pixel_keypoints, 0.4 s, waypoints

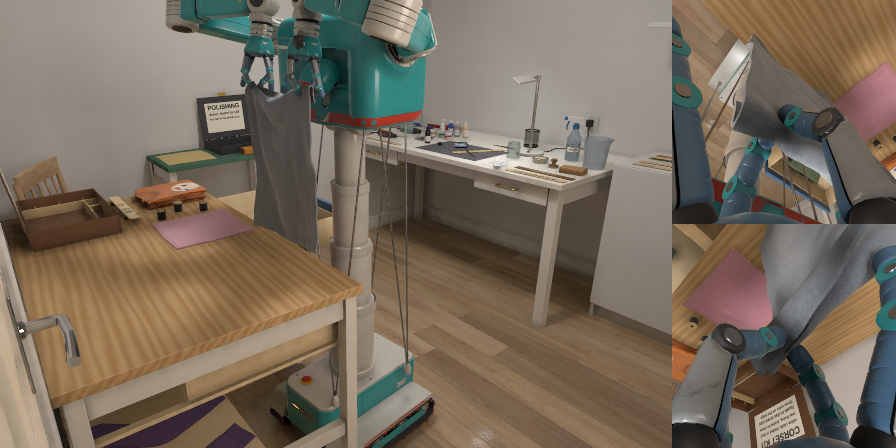R -216 -378 1365, -12 96 25, -77 6 -63, 7, tips 0 -8 121, 75 0 122, 0 13 121, -76 0 122. L -84 -315 1196, -12 96 27, -78 8 -62, 2, tips 0 4 123, 83 0 119, 0 -11 123, -75 0 122. Base. Camera 1383, -2 -94 -35

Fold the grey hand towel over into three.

R427210501425280498420278502t500511493i501500500m500484490r500500500 L472208501464286502469288498t500485490i502500498m500520487r499500500 B500500500
